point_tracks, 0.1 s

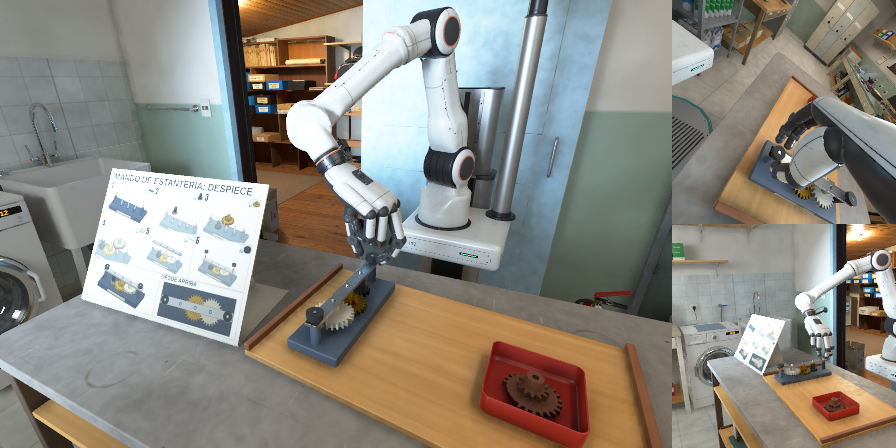R 76 58 737, 2 93 38, 86 18 -47, 35, tips 22 38 177, 34 95 178, 9 94 178, -14 57 94, -31 55 85. Base. Camera 1306, -2 -92 -38
0: (371.7, 196.6, 0.692)
1: (358.8, 247.6, 0.751)
2: (382.5, 253.1, 0.724)
3: (0.022, 0.038, 0.177)
4: (0.034, 0.095, 0.178)
5: (0.009, 0.094, 0.178)
6: (-0.014, 0.057, 0.094)
7: (-0.031, 0.055, 0.085)
base: (0.000, 0.000, 0.000)

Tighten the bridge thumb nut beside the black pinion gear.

0: (372.1, 196.8, 0.693)
1: (362.9, 248.4, 0.748)
2: (378.9, 252.4, 0.729)
3: (0.022, 0.049, 0.177)
4: (0.034, 0.088, 0.178)
5: (0.009, 0.088, 0.178)
6: (-0.014, 0.057, 0.093)
7: (-0.030, 0.055, 0.084)
